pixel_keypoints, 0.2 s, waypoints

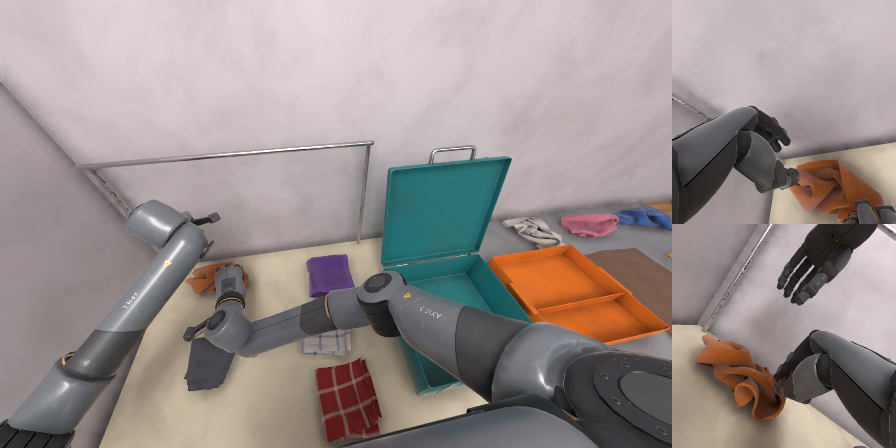R -317 170 680, -22 22 95, -24 -96 17, 0, tips 17 37 124, 24 51 125, 6 51 126, -13 48 121. L -389 48 624, -6 64 77, 58 65 -50, 36, tips 17 -20 124, 26 -73 125, 6 -73 125, -15 -74 121. Base. Head -10 45. Camera 681, 0 -71 -71

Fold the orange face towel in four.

R389578487400584488399574489t502522492i499488495m500491495r500500500 L339480499363533503358516496t500500500i500500500m500500500r500499500 B500500500
